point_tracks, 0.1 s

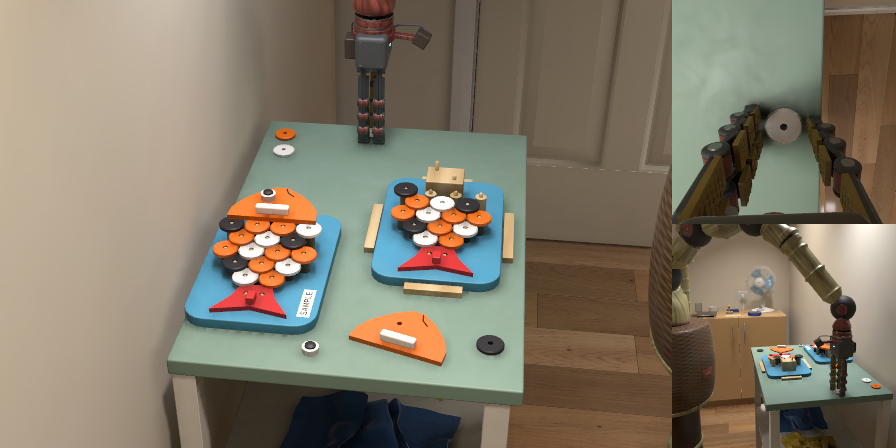R 64 -170 1848, 1 84 55, 15 -54 83, 43. Base. Camera 1669, -2 -84 -55
0: (372.8, 59.6, 1.782)
1: (370.1, 132.6, 1.822)
2: (374.5, 115.5, 1.874)
base: (0.000, 0.000, 0.000)

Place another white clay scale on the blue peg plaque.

0: (373.1, 59.6, 1.782)
1: (370.8, 130.7, 1.828)
2: (374.1, 117.4, 1.868)
